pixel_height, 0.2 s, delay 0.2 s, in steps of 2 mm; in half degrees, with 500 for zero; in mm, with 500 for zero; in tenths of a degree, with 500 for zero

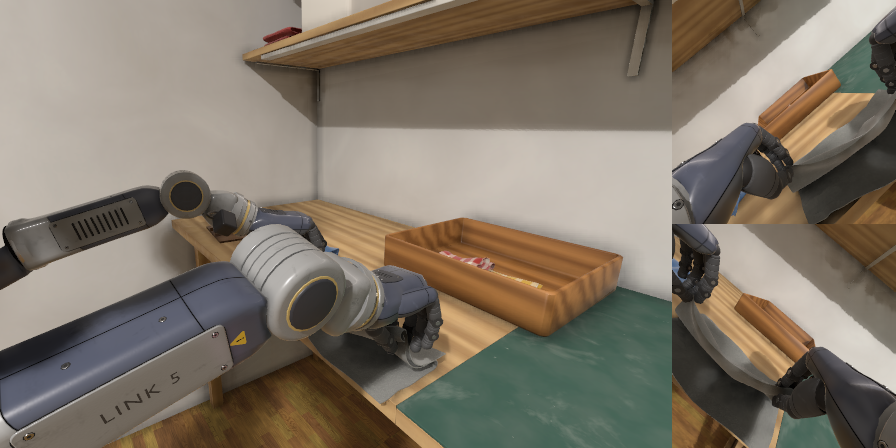R 77 255 397, 26 92 30, 62 -40 68, 0, tips 15 35 126, 22 49 125, 4 51 126, -13 47 122, -28 49 109. L -41 240 578, 37 91 17, -83 41 -37, 0, tips 16 -41 122, 21 -54 124, 4 -54 124, -13 -51 122, -27 -53 109. Base. Camera 1070, 0 27 96, 100 -1 0

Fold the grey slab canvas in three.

R390343403504500497500t501521493i498492496m500494497r500500500l500501500 L305275410501500498500t501495498i500505498m500501500r500500500l500500500
